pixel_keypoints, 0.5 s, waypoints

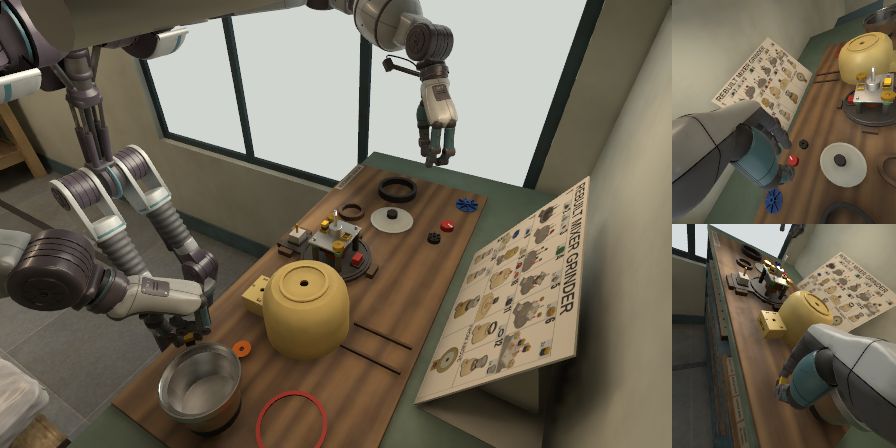R -265 200 673, 1 79 62, 96 -18 22, 1, tips 21 41 153, 24 72 155, 8 54 86. L 227 -167 904, 1 78 63, -27 -60 75, 27, tips 21 -34 153, 34 -81 155, 9 -82 154. Base. Camera 629, -2 -78 -62

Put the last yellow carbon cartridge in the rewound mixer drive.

R335501404351586416361583417t501512497i502488496m500500495 L600323500t500500501i500500500m500500500 B500500500
